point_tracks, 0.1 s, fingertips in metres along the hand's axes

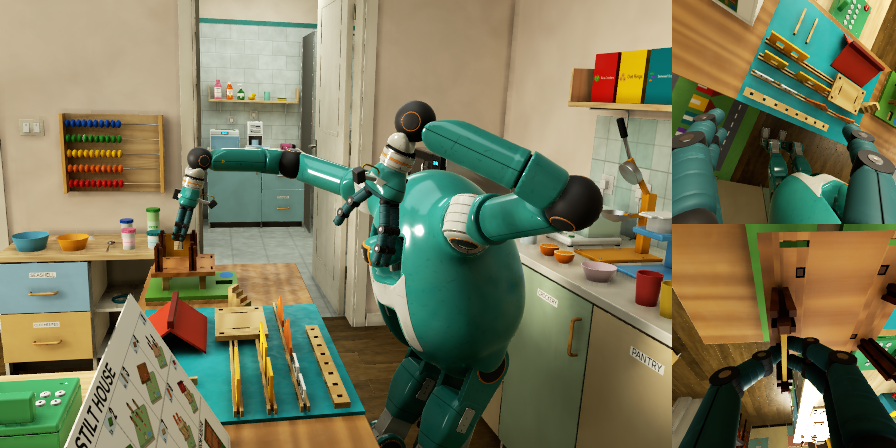R -466 33 1794, -29 95 9, 23 16 -96, 1, tips 0 -9 145, 12 9 146, -12 8 146. L 45 25 1124, -40 87 29, -51 -47 72, 126, tips 0 75 145, 12 -73 147, -12 -73 147. Base. Camera 578, 3 -98 -21
0: (188.5, 195.4, 1.783)
1: (177.9, 233.5, 1.804)
2: (177.8, 234.7, 1.785)
3 thumb: (0.000, -0.009, 0.145)
4 index: (0.012, 0.009, 0.146)
5 middle: (-0.012, 0.008, 0.146)
10: (386.6, 178.8, 1.089)
11: (339.1, 218.1, 1.176)
12: (381.5, 256.5, 1.071)
13 thumb: (0.000, 0.075, 0.145)
14 index: (0.012, -0.073, 0.147)
15 middle: (-0.012, -0.073, 0.147)
base: (0.000, 0.000, 0.000)

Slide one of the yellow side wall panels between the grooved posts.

0: (188.5, 195.1, 1.783)
1: (177.9, 233.1, 1.806)
2: (177.8, 234.6, 1.783)
3 thumb: (0.000, -0.011, 0.145)
4 index: (0.012, 0.012, 0.146)
5 middle: (-0.012, 0.011, 0.146)
10: (386.6, 178.8, 1.089)
11: (339.1, 218.2, 1.176)
12: (381.5, 256.5, 1.071)
14 index: (0.012, -0.074, 0.147)
15 middle: (-0.012, -0.074, 0.147)
